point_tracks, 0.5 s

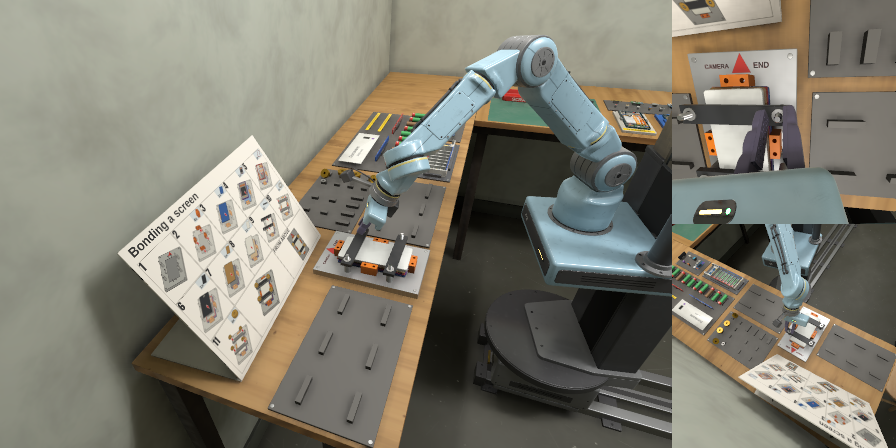R 65 -2 931, -43 67 61, 18 -59 78, 18. Base. Camera 619, -3 -80 -60
0: (387.9, 186.1, 0.859)
1: (361.2, 227.1, 0.917)
2: (363.2, 217.8, 0.946)
base: (0.000, 0.000, 0.000)

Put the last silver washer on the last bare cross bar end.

0: (388.3, 182.4, 0.855)
1: (361.3, 224.4, 0.911)
2: (363.6, 214.0, 0.944)
